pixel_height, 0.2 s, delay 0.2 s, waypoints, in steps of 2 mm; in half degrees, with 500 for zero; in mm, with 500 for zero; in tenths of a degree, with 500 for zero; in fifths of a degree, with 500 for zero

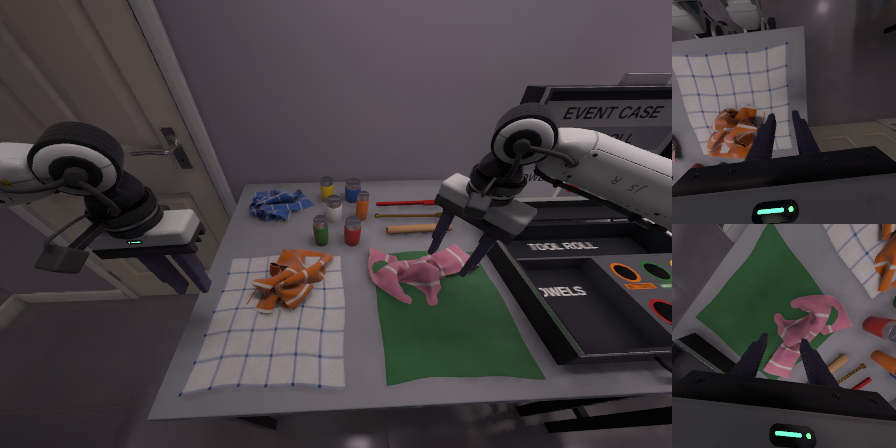R 234 377 278, 0 100 0, -63 0 78, 60. L -267 377 217, 0 100 0, -100 0 -9, 31. Base. Head 0 45. Camera 1369, 0 71 71, 100 0 0

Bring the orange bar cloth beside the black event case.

R435253495502488499478 L205278496500480500507 B500500500 E498500
